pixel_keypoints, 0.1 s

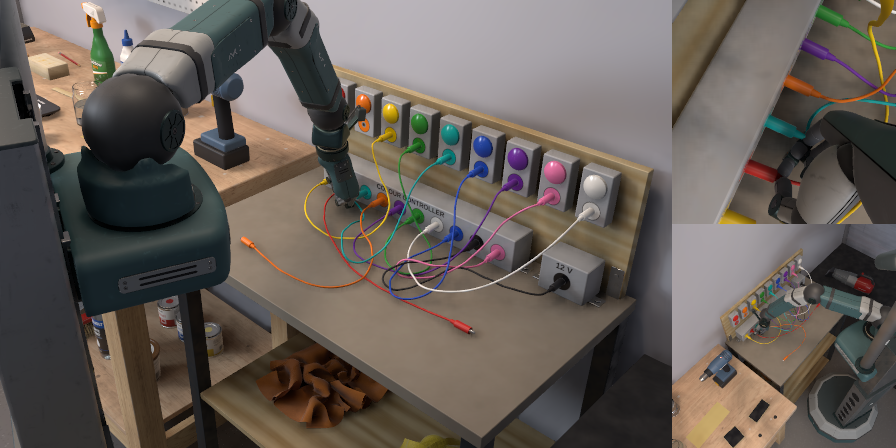R 2 -64 1634, -22 27 94, 42 89 -16, 0, tips 14 37 107, 19 52 108, 6 45 63. Base. Camera 1656, -1 -86 -51

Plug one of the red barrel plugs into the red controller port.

R514424501498446501502458501t505510495i502490494m500500500 B500500500
